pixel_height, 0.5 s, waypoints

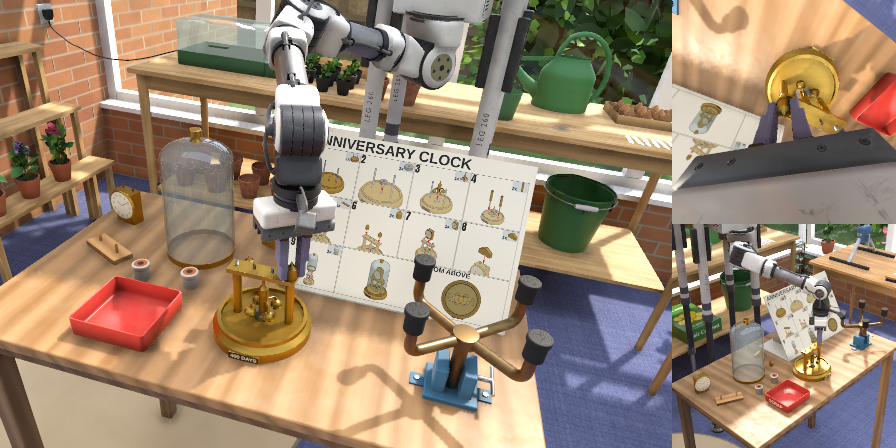R -30 436 613, -1 100 0, -90 -1 -43, 18. Base. Camera 567, 4 50 87, 100 -9 0

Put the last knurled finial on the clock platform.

R290260147500500500515
